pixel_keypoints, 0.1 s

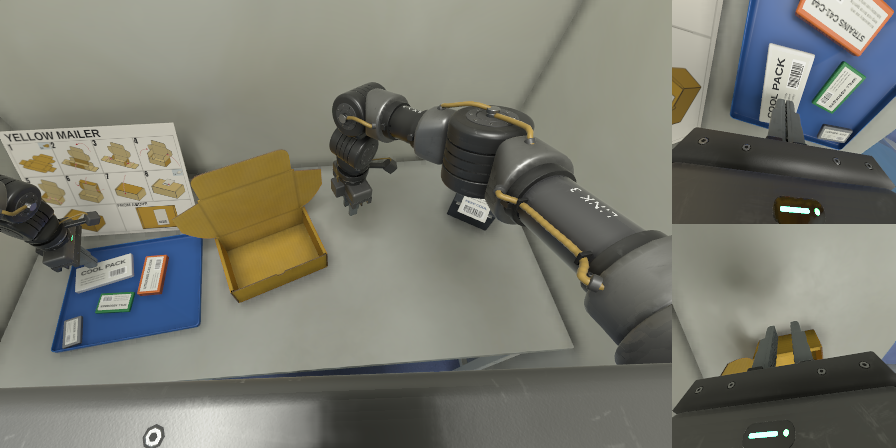R 36 -44 819, 0 52 85, 40 78 -48, 20. L -611 95 821, 0 52 85, 33 80 -49, 0. Base. Camera 828, 0 -52 -85

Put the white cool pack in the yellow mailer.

R515425500 L221520500255572488256540512 B500500500
